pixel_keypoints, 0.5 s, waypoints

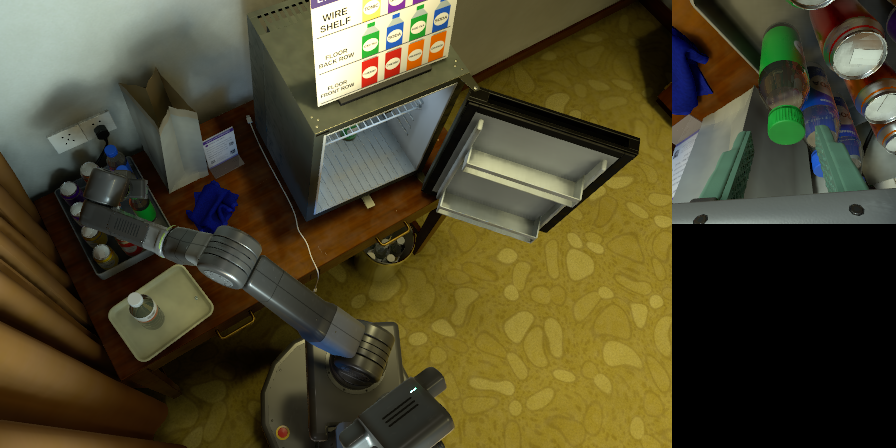R -533 -88 1493, -9 -2 100, -100 -1 -9, 48. Base. Camera 2343, 9 -38 -92

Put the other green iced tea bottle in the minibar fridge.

R281457520312457516287448520
